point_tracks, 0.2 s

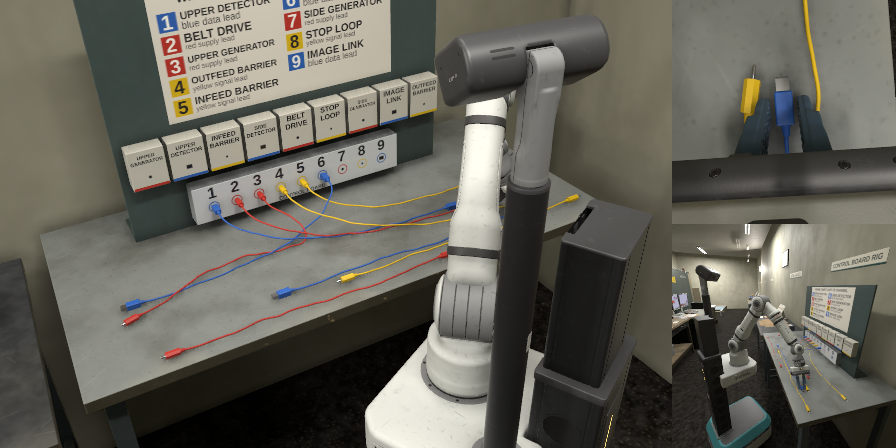R 460 -42 1718, 49 59 64, 45 46 -76, 24. Base. Camera 936, -6 -84 -54
0: (502.7, 176.1, 1.641)
1: (512.9, 202.4, 1.735)
2: (524.4, 210.2, 1.701)
base: (0.000, 0.000, 0.000)

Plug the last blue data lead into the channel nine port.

0: (502.7, 176.1, 1.641)
1: (516.0, 204.6, 1.726)
2: (521.2, 208.1, 1.711)
